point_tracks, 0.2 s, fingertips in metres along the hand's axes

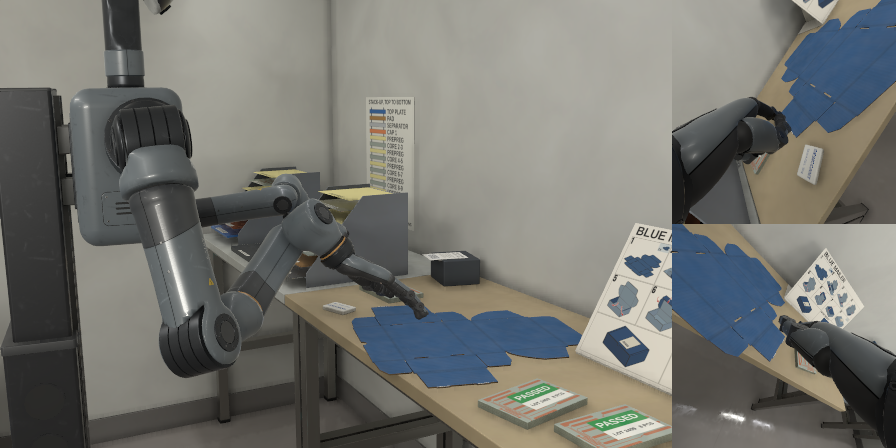R 71 178 1320, 11 99 6, 96 -12 25, 19, tips 61 97 80, 32 135 106, 6 130 119, -20 131 110. L -4 101 1777, 6 95 32, -100 7 -3, 0, tips 35 -77 95, 29 -106 123, 6 -41 64, -13 -37 59. Base. Camera 1344, -2 -98 -18
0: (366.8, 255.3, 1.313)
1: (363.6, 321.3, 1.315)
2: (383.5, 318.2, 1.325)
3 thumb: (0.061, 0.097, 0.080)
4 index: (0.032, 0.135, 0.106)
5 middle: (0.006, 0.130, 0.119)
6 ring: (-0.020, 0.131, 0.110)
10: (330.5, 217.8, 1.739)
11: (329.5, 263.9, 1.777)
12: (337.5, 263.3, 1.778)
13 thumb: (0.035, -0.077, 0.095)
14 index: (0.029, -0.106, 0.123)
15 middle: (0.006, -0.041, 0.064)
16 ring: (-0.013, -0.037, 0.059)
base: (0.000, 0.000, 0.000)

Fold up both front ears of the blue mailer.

0: (366.8, 255.3, 1.313)
1: (368.4, 320.6, 1.317)
2: (378.7, 319.0, 1.322)
3 thumb: (0.040, 0.079, 0.094)
4 index: (0.030, 0.114, 0.119)
5 middle: (0.006, 0.039, 0.073)
6 ring: (-0.013, 0.038, 0.077)
13 thumb: (0.036, -0.078, 0.094)
14 index: (0.030, -0.110, 0.121)
15 middle: (0.006, -0.041, 0.065)
16 ring: (-0.013, -0.037, 0.060)
